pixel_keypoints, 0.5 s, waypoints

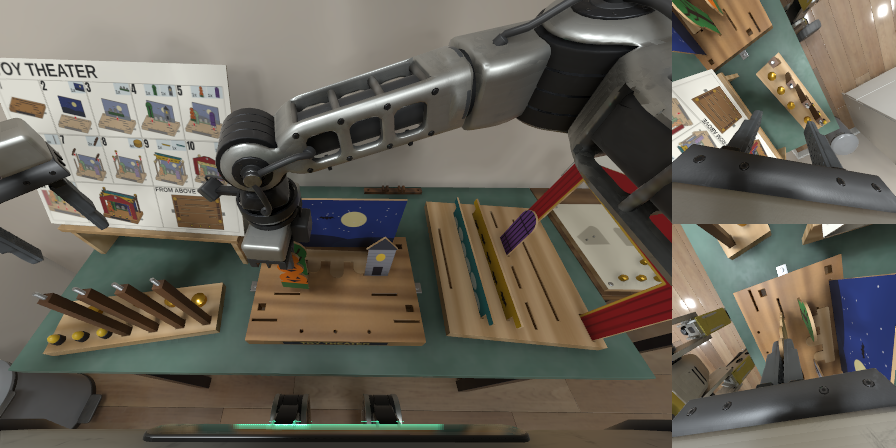R -79 57 403, 0 61 79, 9 -79 61, 3. L -330 13 301, 0 62 79, -71 56 -44, 60. Base. Head 0 52. Camera 531, 0 -61 -79

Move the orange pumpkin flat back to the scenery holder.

R597464380569553414575542402 L122389499189544499266488499 B500500500 E500500
